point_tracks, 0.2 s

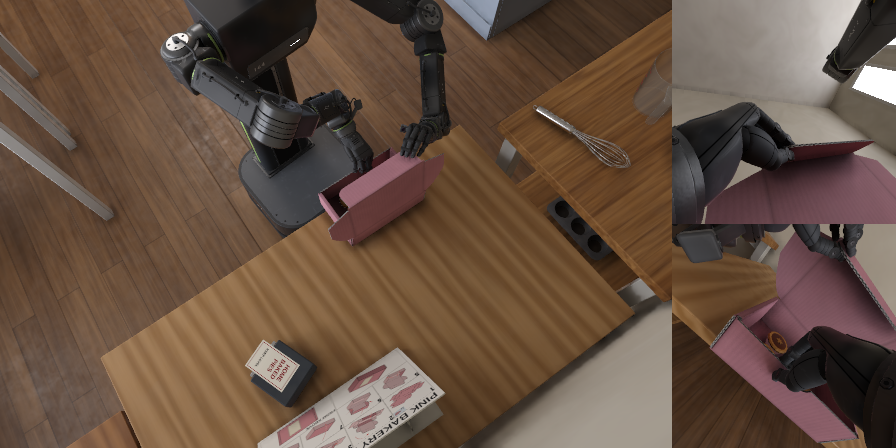R 85 -166 1438, 17 54 83, 59 62 -52, 0, tips 14 34 104, 18 43 106, 4 43 104, -9 43 101, -23 40 92. L 172 -178 1272, -45 82 -34, 15 45 88, 0, tips 9 -31 104, 18 -39 105, 4 -43 105, -11 -46 105, -23 -40 92. Base. Camera 2122, -9 -37 -93
0: (359.4, 135.7, 1.339)
1: (362.9, 162.4, 1.443)
2: (367.2, 166.4, 1.433)
3: (0.014, 0.034, 0.104)
4: (0.018, 0.043, 0.106)
5: (0.004, 0.043, 0.104)
6: (-0.009, 0.043, 0.101)
7: (-0.023, 0.040, 0.092)
10: (422.4, 116.1, 1.314)
11: (403.8, 154.2, 1.281)
12: (403.5, 149.7, 1.263)
13: (0.009, -0.031, 0.104)
14: (0.018, -0.039, 0.105)
15: (0.004, -0.043, 0.105)
16: (-0.011, -0.046, 0.105)
17: (-0.023, -0.040, 0.092)
base: (0.000, 0.000, 0.000)

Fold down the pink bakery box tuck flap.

0: (364.6, 141.5, 1.331)
1: (367.7, 168.0, 1.436)
2: (372.0, 172.0, 1.425)
3: (0.019, 0.072, 0.078)
4: (0.015, 0.018, 0.091)
5: (0.004, 0.033, 0.097)
6: (-0.009, 0.036, 0.098)
7: (-0.023, 0.041, 0.092)
10: (426.1, 114.0, 1.292)
11: (406.6, 154.4, 1.270)
12: (407.4, 150.8, 1.251)
13: (0.014, -0.067, 0.082)
14: (0.015, -0.018, 0.091)
15: (0.004, -0.029, 0.098)
16: (-0.008, -0.029, 0.096)
